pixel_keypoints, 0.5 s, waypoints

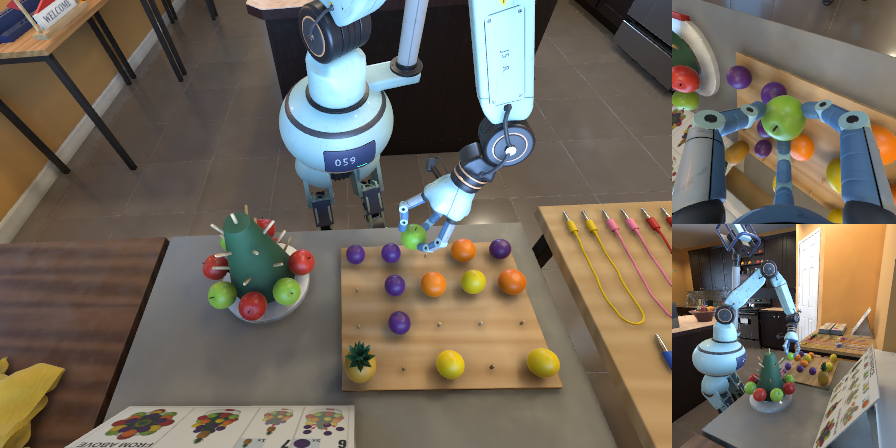R 171 20 686, -40 63 66, 89 44 11, 45, tips 0 -31 146, 26 15 146, -26 15 146. Base. Camera 1426, -7 -60 -80

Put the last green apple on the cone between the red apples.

R533426569485469519500495503t500516494i479488490m522487490 B500500500
